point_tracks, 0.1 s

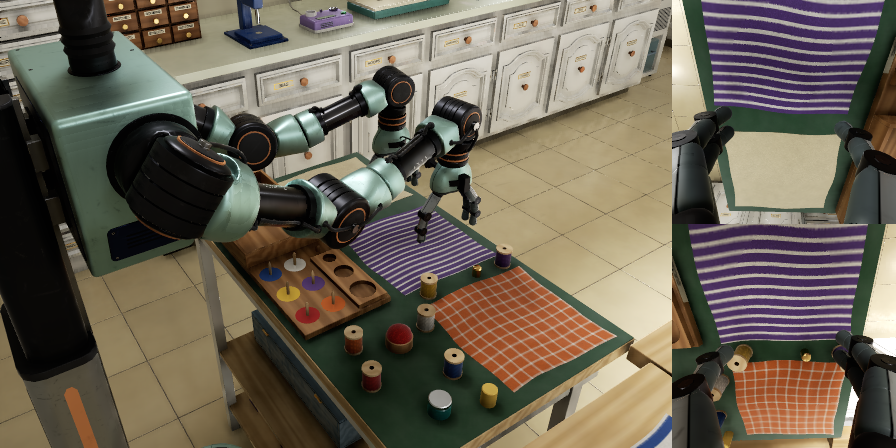R 224 3 1279, 2 83 56, 84 -31 44, 108, tips 0 -64 146, 12 62 147, -12 62 147. L 121 -87 1418, 2 83 56, -84 31 -44, 109, tips 0 64 146, 12 -62 147, -12 -62 147. Base. Camera 827, -2 -83 -56
0: (450.2, 172.6, 1.212)
1: (420.5, 234.5, 1.251)
2: (469.1, 214.8, 1.307)
3: (0.000, -0.064, 0.146)
4: (0.012, 0.062, 0.147)
5: (-0.012, 0.062, 0.147)
10: (390.4, 136.1, 1.351)
11: (365.1, 192.8, 1.390)
12: (411.4, 176.4, 1.446)
13: (0.000, 0.064, 0.146)
14: (0.012, -0.062, 0.147)
15: (-0.012, -0.062, 0.147)
base: (0.000, 0.000, 0.000)

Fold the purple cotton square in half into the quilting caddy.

0: (450.1, 175.2, 1.214)
1: (423.1, 235.6, 1.257)
2: (466.4, 218.3, 1.305)
3: (0.000, -0.058, 0.146)
4: (0.012, 0.051, 0.147)
5: (-0.012, 0.051, 0.147)
10: (390.4, 138.4, 1.353)
11: (368.1, 193.8, 1.396)
12: (408.7, 179.4, 1.445)
13: (0.000, 0.057, 0.146)
14: (0.012, -0.051, 0.147)
15: (-0.012, -0.051, 0.147)
